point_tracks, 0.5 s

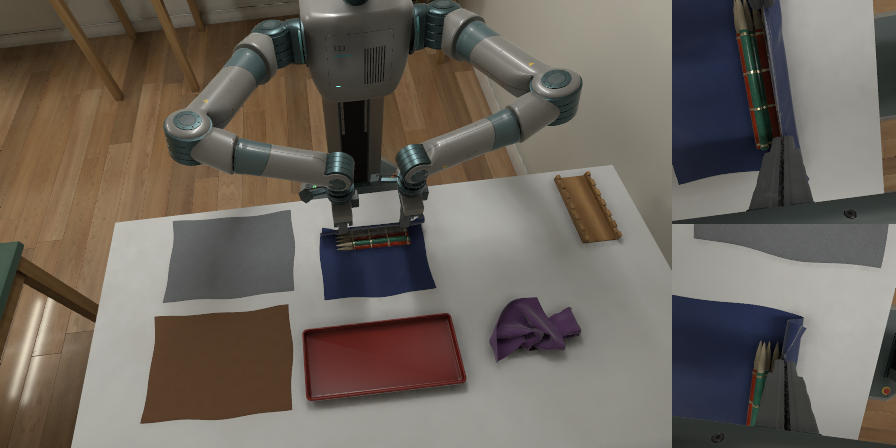R 20 11 1173, 6 50 86, -9 -86 51, 2. L 191 -6 1173, 6 50 86, -9 -86 51, 2. Base. Camera 1934, -6 -51 -86
0: (340.0, 203.6, 1.070)
1: (342.4, 230.4, 1.168)
2: (341.6, 223.6, 1.179)
10: (407.5, 196.8, 1.069)
11: (402.8, 217.4, 1.178)
12: (404.1, 224.1, 1.167)
base: (0.000, 0.000, 0.000)

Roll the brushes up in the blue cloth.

0: (341.0, 212.2, 1.066)
1: (343.4, 238.6, 1.163)
2: (342.5, 231.3, 1.175)
10: (408.8, 205.6, 1.065)
11: (404.1, 225.9, 1.173)
12: (405.3, 232.1, 1.163)
